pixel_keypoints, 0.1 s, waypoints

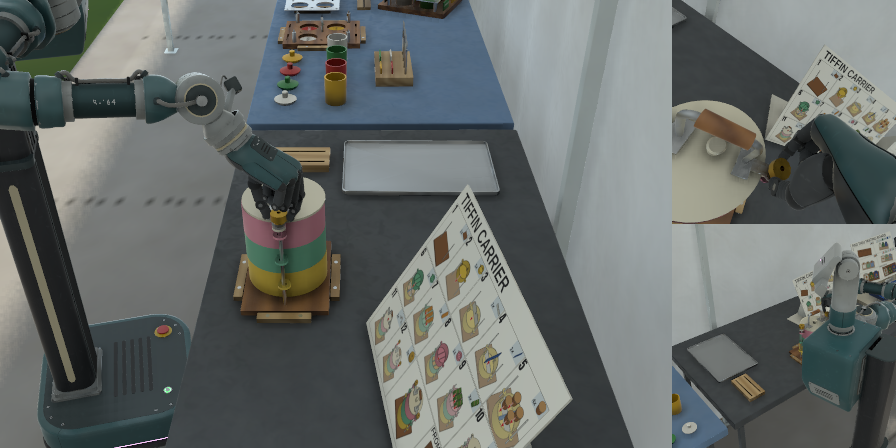R -89 -19 1183, 1 82 58, 98 10 -15, 12, tips 15 28 124, 15 64 126, 6 45 63, -11 43 56, -22 42 51. Base. Camera 867, -1 -82 -58

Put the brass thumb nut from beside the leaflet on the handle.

R438382500431479501455483500t498495500i501505500m500500502r500499503l500499502 B501500500
